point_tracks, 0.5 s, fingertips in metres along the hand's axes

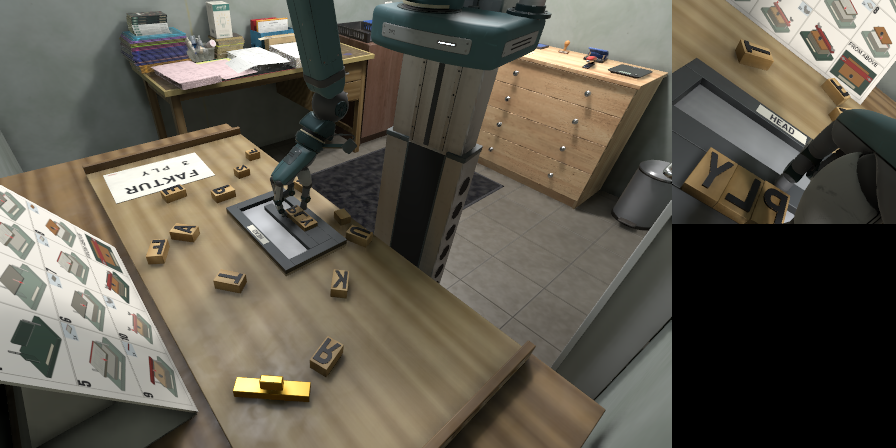R -95 -35 830, 2 83 56, -84 32 -43, 20, tips 14 21 125, 14 69 126, 7 44 65. Camera 534, 4 -79 -62
0: (287.1, 157.4, 0.762)
1: (300.2, 204.6, 0.838)
2: (284.0, 210.0, 0.821)
3 thumb: (0.014, 0.021, 0.125)
4 index: (0.014, 0.069, 0.126)
5 middle: (0.007, 0.044, 0.065)

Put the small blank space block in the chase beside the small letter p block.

0: (301.3, 144.9, 0.762)
1: (313.9, 195.4, 0.832)
2: (294.3, 200.4, 0.811)
3 thumb: (0.015, 0.017, 0.125)
4 index: (0.015, 0.075, 0.126)
5 middle: (0.006, 0.043, 0.074)
